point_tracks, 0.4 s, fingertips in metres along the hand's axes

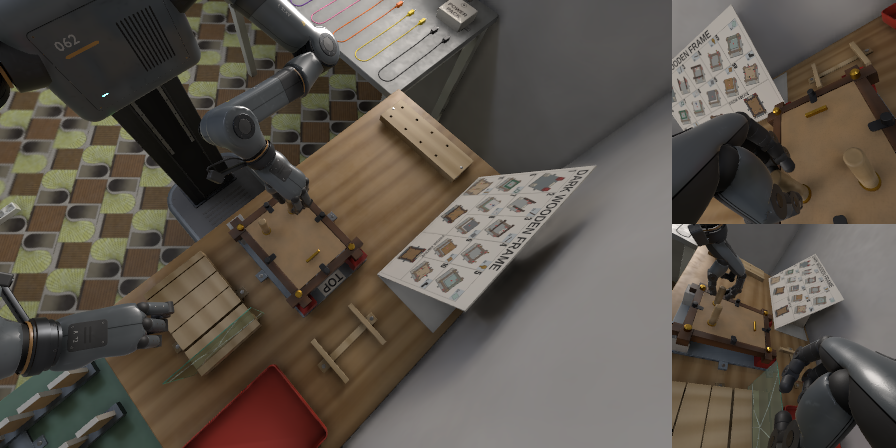R -305 164 522, -3 34 94, 97 -21 10, 9, tips 17 28 108, 25 64 109, 6 44 75, -13 40 66. L -110 -49 748, -5 35 94, -89 -44 12, 21, tips 17 -28 123, 25 -66 125, 6 -66 125, -13 -40 67. Base. Camera 805, 4 -34 -94
0: (98.5, 319.3, 0.409)
1: (138.5, 325.5, 0.520)
2: (156.8, 321.3, 0.523)
3 thumb: (0.017, 0.028, 0.108)
4 index: (0.025, 0.064, 0.109)
5 middle: (0.006, 0.044, 0.075)
6 ring: (-0.013, 0.040, 0.066)
10: (282.6, 177.3, 0.635)
11: (280.3, 198.2, 0.750)
12: (295.7, 205.7, 0.745)
13 thumb: (0.017, -0.028, 0.123)
14 index: (0.025, -0.066, 0.125)
15 middle: (0.006, -0.066, 0.125)
16 ring: (-0.013, -0.040, 0.067)
base: (0.000, 0.000, 0.000)

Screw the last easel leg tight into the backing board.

0: (98.6, 319.2, 0.409)
1: (138.6, 325.4, 0.520)
2: (156.8, 321.2, 0.523)
4 index: (0.026, 0.064, 0.109)
6 ring: (-0.013, 0.041, 0.066)
10: (283.0, 177.1, 0.635)
11: (282.7, 198.3, 0.750)
12: (294.2, 204.3, 0.746)
13 thumb: (0.017, -0.032, 0.123)
14 index: (0.024, -0.058, 0.124)
15 middle: (0.006, -0.061, 0.125)
16 ring: (-0.013, -0.041, 0.066)
